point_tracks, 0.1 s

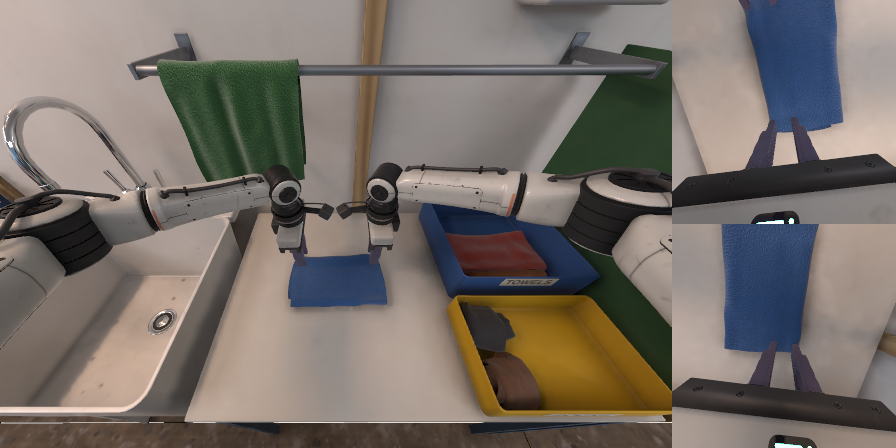R 105 86 633, 3 64 77, 0 -77 64, 28. L -95 91 628, 4 64 77, -1 77 -64, 28. Base. Head 0 45. Camera 1358, 0 -70 -71
0: (376.9, 226.8, 0.541)
1: (372.9, 261.0, 0.617)
2: (371.2, 246.5, 0.648)
10: (293.5, 228.9, 0.536)
11: (300.3, 263.0, 0.612)
12: (302.1, 248.2, 0.643)
base: (0.000, 0.000, 0.000)
head: (0.000, 0.787)

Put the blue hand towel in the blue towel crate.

0: (373.3, 234.3, 0.515)
1: (372.7, 272.5, 0.586)
2: (370.2, 248.4, 0.632)
10: (286.8, 235.4, 0.515)
11: (297.3, 275.0, 0.582)
12: (300.6, 248.1, 0.633)
head: (0.002, 0.787)
